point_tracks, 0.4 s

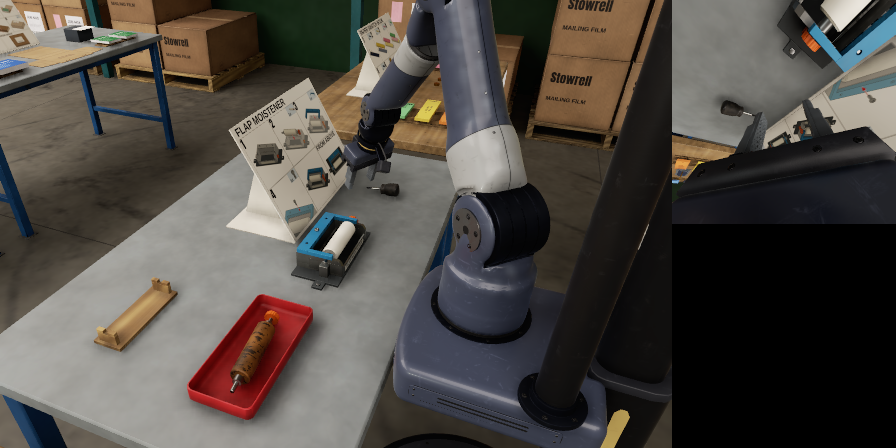R 59 -109 1217, -15 58 80, -83 36 -42, 54. Base. Camera 684, 1 -84 -54
0: (369.4, 143.2, 1.121)
1: (371.3, 173.3, 1.232)
2: (346.6, 183.0, 1.201)
base: (0.000, 0.000, 0.000)

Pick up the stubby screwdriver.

0: (393.7, 137.8, 1.194)
1: (387.7, 167.1, 1.305)
2: (371.1, 179.5, 1.261)
